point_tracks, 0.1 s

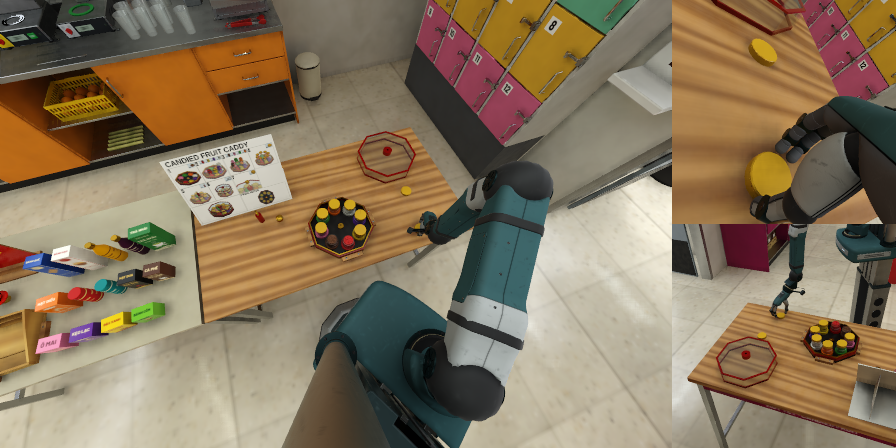R 374 15 985, 0 41 91, 36 -85 38, 49, tips 15 14 125, 21 78 125, 4 78 125. Base. Head 40 66. Camera 927, 0 -41 -91
0: (430.7, 214.3, 0.875)
1: (418.4, 233.2, 0.972)
2: (421.7, 219.8, 0.998)
3: (0.015, 0.014, 0.125)
4: (0.021, 0.078, 0.125)
5: (0.004, 0.078, 0.125)
base: (0.000, 0.000, 0.000)
head: (0.699, 1.150)

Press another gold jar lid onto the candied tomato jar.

0: (430.1, 214.8, 0.880)
1: (418.2, 232.8, 0.978)
2: (421.2, 220.9, 1.001)
3: (0.015, 0.018, 0.125)
4: (0.021, 0.073, 0.125)
5: (0.004, 0.073, 0.125)
